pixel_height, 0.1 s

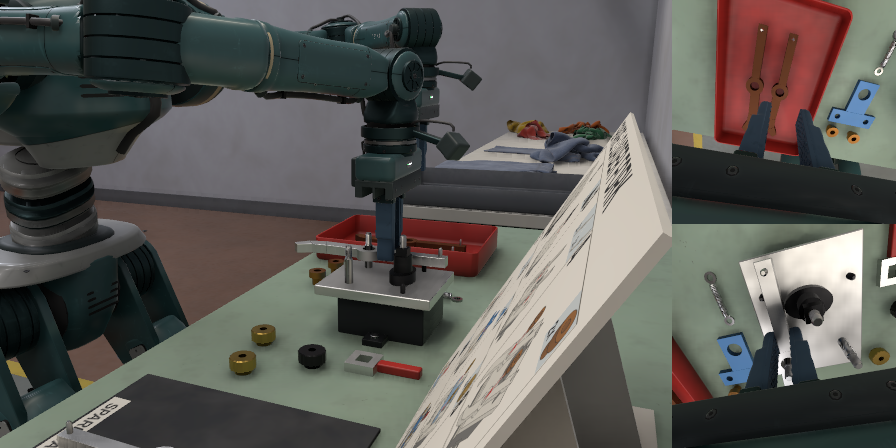R 63 210 725, 0 100 0, -41 0 -91, 13. L 126 141 970, 1 100 -1, -41 0 -91, 27. Base. Camera 294, 0 24 97, 100 2 0

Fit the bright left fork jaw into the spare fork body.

R388247084501499500487 L415164153 B500500500
